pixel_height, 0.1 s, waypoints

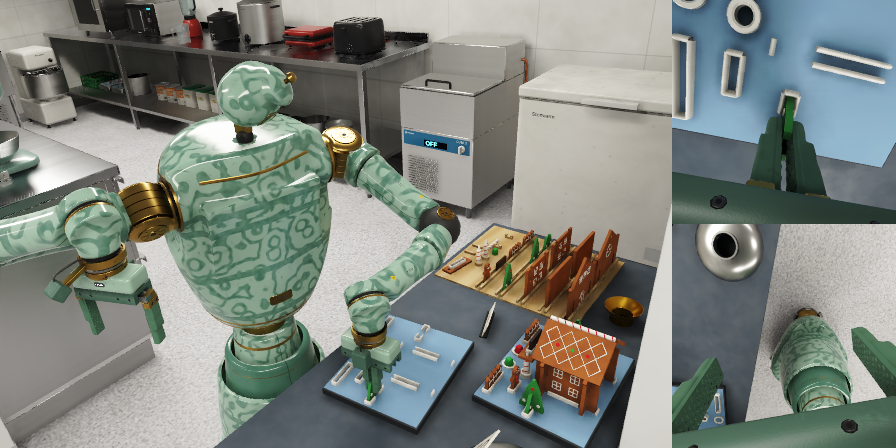R -394 548 724, 0 100 0, -96 0 29, 110. L 5 820 843, 0 100 0, 83 0 -56, 6. Base. Camera 871, -4 47 88, 100 9 0

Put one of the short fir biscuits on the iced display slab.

R127329323 L373384050501500501511 B500500500
